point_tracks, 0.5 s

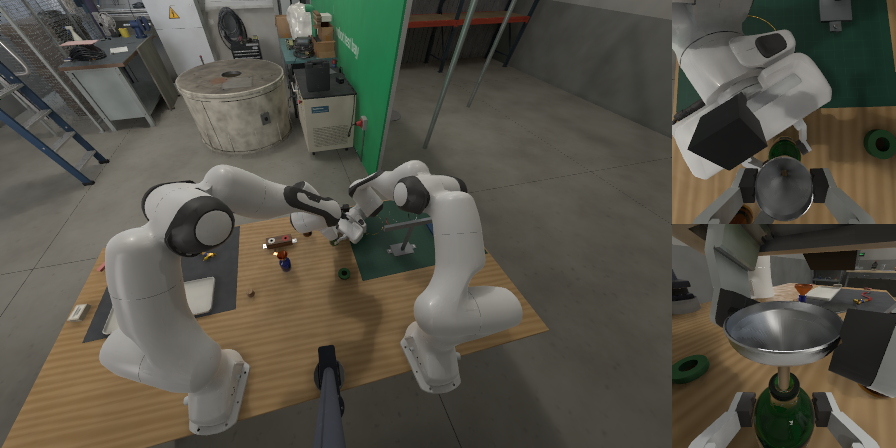R -7 53 1059, -71 63 -31, -69 -56 46, 47. L -8 7 1000, 46 48 74, 20 76 -62, 43. Camera 1758, 0 -64 -77
0: (351.0, 218.5, 1.096)
1: (338.4, 238.5, 1.043)
2: (328.7, 230.2, 1.074)
10: (319.3, 210.4, 0.911)
11: (334.6, 230.0, 0.981)
12: (331.9, 219.2, 1.020)

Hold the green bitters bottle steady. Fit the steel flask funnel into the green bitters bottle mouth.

0: (351.0, 218.6, 1.096)
1: (337.8, 238.0, 1.045)
2: (329.2, 230.8, 1.072)
10: (319.3, 212.0, 0.918)
11: (334.3, 230.5, 0.991)
12: (332.0, 221.4, 1.024)
